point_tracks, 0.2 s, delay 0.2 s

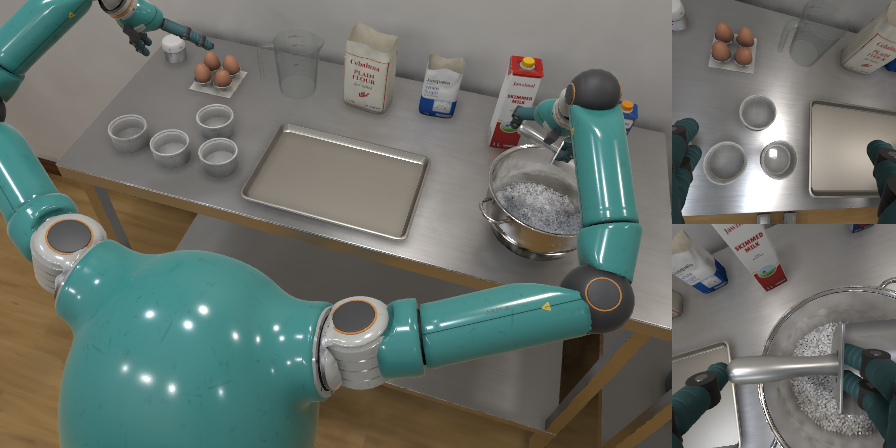R 382 -163 1057, 3 12 99, 85 52 -8, 83, tips 0 -51 146, 12 49 147, -12 49 147. L -323 -358 1129, 33 18 93, 93 9 -35, 126, tips 0 75 145, 12 -74 147, -12 -74 147. Camera 1866, 2 -63 -78
0: (562.8, 116.8, 0.938)
1: (514.8, 122.3, 1.062)
2: (563.1, 150.3, 1.053)
3: (0.000, -0.051, 0.146)
4: (0.012, 0.049, 0.147)
5: (-0.012, 0.049, 0.147)
10: (133.8, 12.7, 1.018)
11: (204.6, 43.3, 1.103)
12: (144.0, 44.6, 1.154)
13: (0.000, 0.075, 0.145)
14: (0.012, -0.074, 0.147)
15: (-0.012, -0.074, 0.147)

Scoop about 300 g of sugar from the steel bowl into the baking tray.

0: (606.0, 133.1, 0.922)
1: (556.1, 136.5, 1.044)
2: (598.9, 160.0, 1.038)
3: (0.000, -0.012, 0.138)
4: (0.012, 0.018, 0.143)
5: (-0.012, 0.018, 0.143)
10: (133.8, 12.6, 1.018)
11: (204.6, 43.3, 1.103)
12: (144.0, 44.5, 1.154)
